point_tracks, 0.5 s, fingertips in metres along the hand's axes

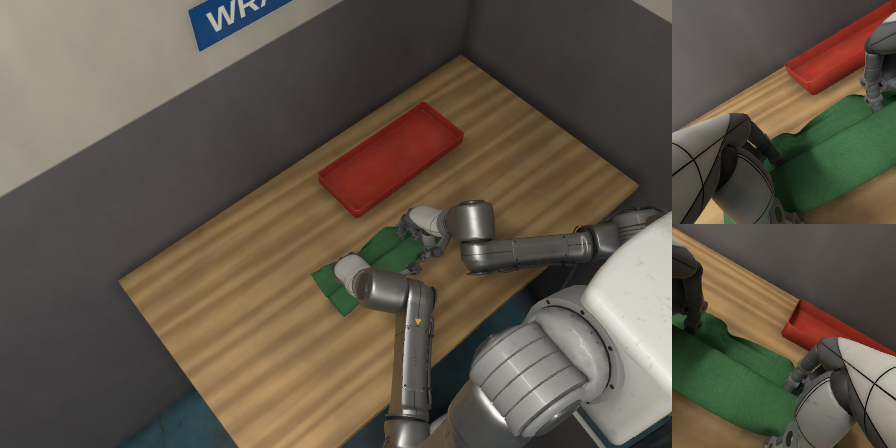R 173 51 1441, -8 60 80, -61 -66 43, 32, tips 13 16 134, 16 82 136, 7 47 80, -11 43 72. L 55 132 1395, 13 45 88, 62 66 -43, 31, tips 13 -16 134, 16 -80 135, 7 -47 80, -11 -43 71. Base. Camera 1269, -3 -53 -85
0: (421.4, 213.5, 1.346)
1: (418.9, 253.5, 1.430)
2: (403.6, 238.0, 1.453)
3 thumb: (0.013, 0.016, 0.134)
4 index: (0.016, 0.082, 0.136)
5 middle: (0.007, 0.047, 0.080)
6 ring: (-0.011, 0.043, 0.072)
10: (354.1, 261.6, 1.289)
11: (367.5, 291.4, 1.384)
12: (352.6, 275.1, 1.406)
13 thumb: (0.013, -0.016, 0.134)
14 index: (0.016, -0.080, 0.135)
15 middle: (0.007, -0.047, 0.080)
16 ring: (-0.011, -0.043, 0.071)
base: (0.000, 0.000, 0.000)

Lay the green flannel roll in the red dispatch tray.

0: (421.3, 213.6, 1.346)
1: (416.5, 251.1, 1.434)
2: (406.1, 240.7, 1.450)
3 thumb: (0.014, 0.029, 0.133)
4 index: (0.018, 0.068, 0.134)
5 middle: (0.007, 0.047, 0.079)
6 ring: (-0.011, 0.043, 0.070)
10: (354.1, 261.6, 1.289)
11: (365.2, 288.9, 1.387)
12: (354.8, 277.5, 1.403)
13 thumb: (0.013, -0.018, 0.134)
14 index: (0.016, -0.074, 0.136)
15 middle: (0.007, -0.047, 0.079)
